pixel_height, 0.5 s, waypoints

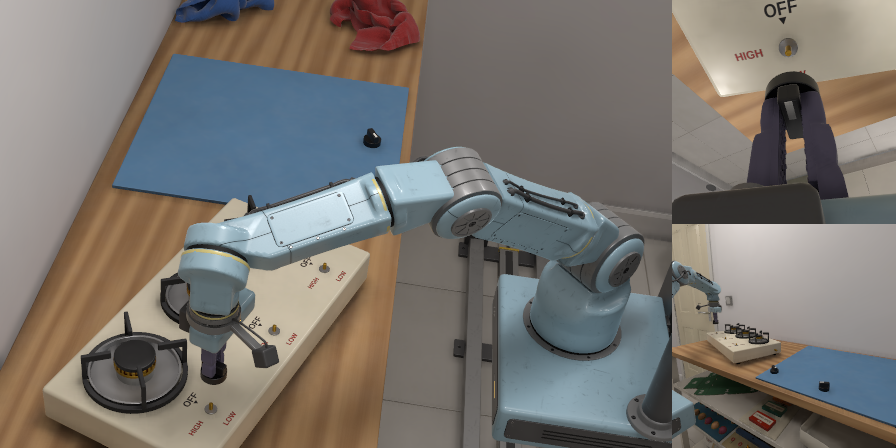R -67 1082 987, -1 100 -1, 44 1 90, 10. Base. Camera 1252, 6 64 77, 100 -9 0

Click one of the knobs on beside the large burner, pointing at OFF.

R209383133500500500490 B500500500
